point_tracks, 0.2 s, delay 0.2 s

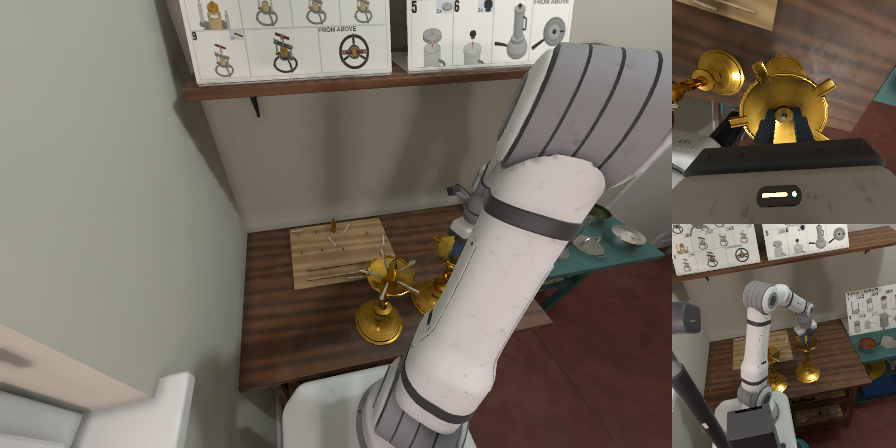R 336 71 714, 0 71 70, 86 -35 36, 25. Base. Camera 823, 0 -71 -71
0: (475.1, 217.1, 0.630)
1: (452.8, 252.4, 0.706)
2: (464.2, 246.0, 0.722)
base: (0.000, 0.000, 0.000)

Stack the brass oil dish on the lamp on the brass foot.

0: (475.1, 217.1, 0.630)
1: (450.8, 253.5, 0.704)
2: (466.0, 245.0, 0.725)
